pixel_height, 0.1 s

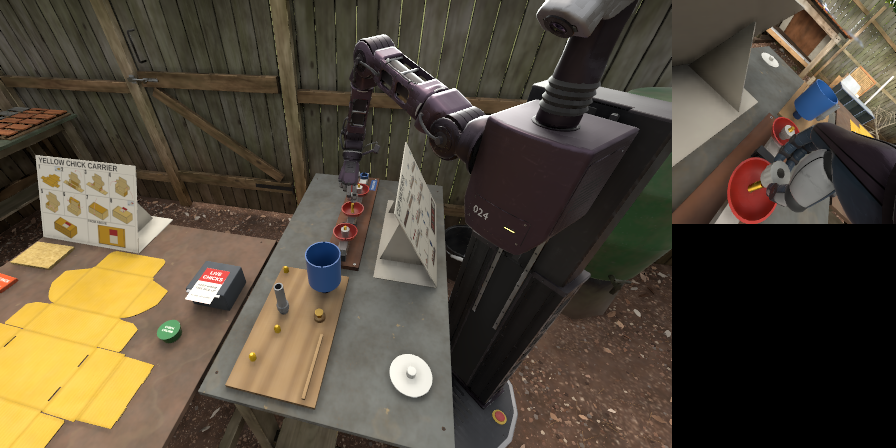R 43 608 867, 1 100 6, -21 7 -97, 20, tips 12 24 104, 20 57 105, 5 55 105, -9 36 47, -18 35 43. Base. Camera 758, -2 65 76, 100 3 0

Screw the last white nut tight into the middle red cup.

R352195144500500500485t502516495i499491497m500493497r500500500l500500500 B500500500
